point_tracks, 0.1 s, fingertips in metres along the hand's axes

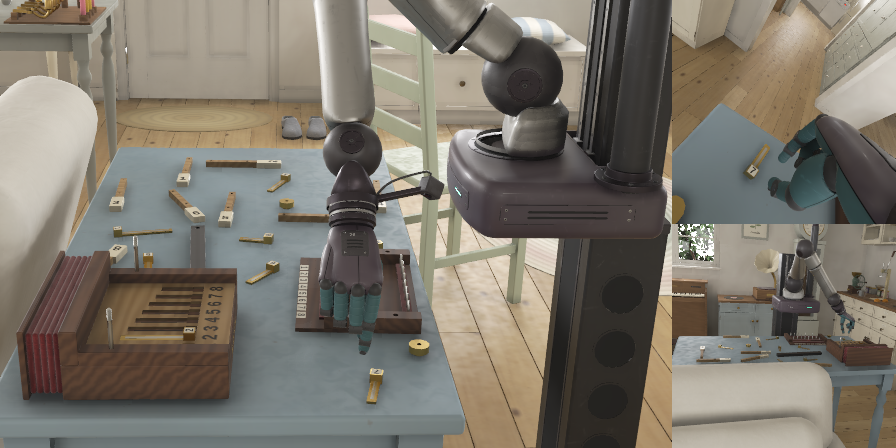R 34 140 1259, -2 94 34, 2 34 -94, 11, tips 15 29 124, 15 65 126, 6 43 74, -10 40 66, -21 39 60. Base. Camera 1431, 2 -93 -36
0: (365.2, 245.9, 1.218)
1: (361.8, 330.1, 1.273)
2: (362.8, 341.0, 1.245)
3 thumb: (0.015, 0.029, 0.124)
4 index: (0.015, 0.065, 0.126)
5 middle: (0.006, 0.043, 0.074)
6 ring: (-0.010, 0.040, 0.066)
7 little: (-0.021, 0.039, 0.060)
base: (0.000, 0.000, 0.000)

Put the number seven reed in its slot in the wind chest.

0: (381.2, 262.6, 1.229)
1: (378.6, 346.0, 1.283)
2: (376.2, 356.7, 1.255)
3 thumb: (0.016, 0.028, 0.125)
4 index: (0.015, 0.064, 0.126)
5 middle: (0.006, 0.044, 0.074)
